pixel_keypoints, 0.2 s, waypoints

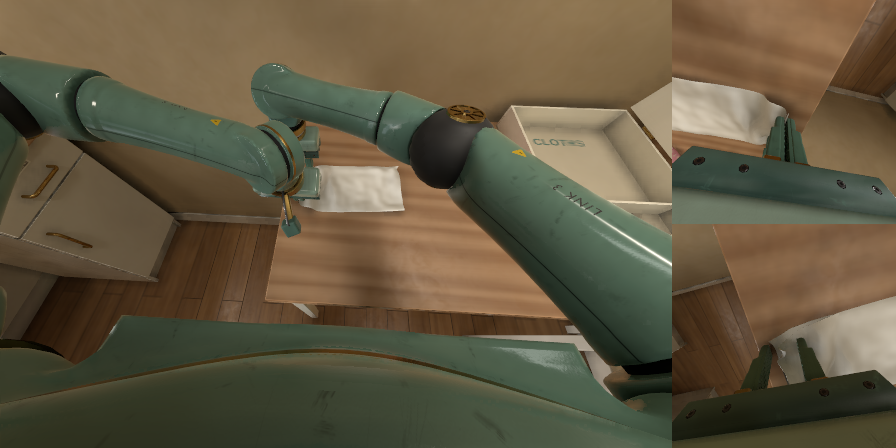R -88 -133 565, 4 43 90, 100 4 -6, 36. L -82 -63 496, 2 10 99, -100 -5 3, 3. Base. Head 3 64. Camera 460, 0 -45 -90

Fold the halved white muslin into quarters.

R454367509454422507475422507 L449431500458456500465456500 B500500500
